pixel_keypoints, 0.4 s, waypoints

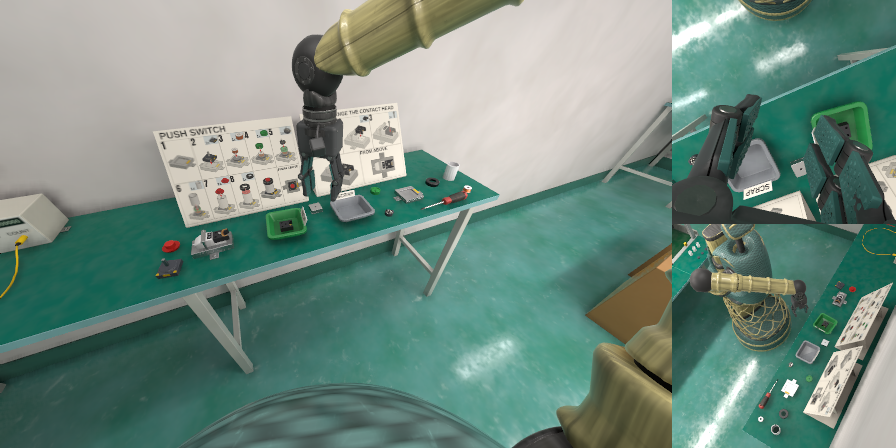R -32 -86 525, -1 76 65, -95 -20 22, 54. Head -6 41. Camera 497, 0 -75 -66

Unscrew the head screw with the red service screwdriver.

R543368644549442615524430633 E501500
